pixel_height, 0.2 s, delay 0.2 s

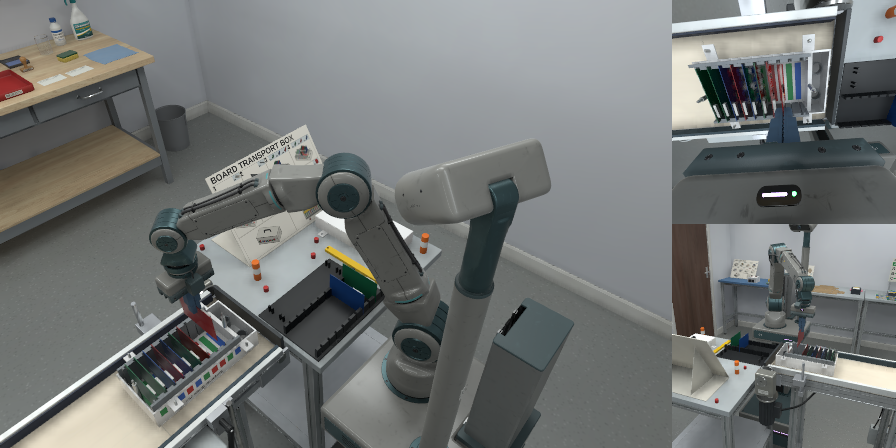R -321 858 727, 1 100 0, 65 -1 76, 1. Base. Camera 1090, 0 65 76, 100 1 0

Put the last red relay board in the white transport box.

R192312212500500501499 B500500500
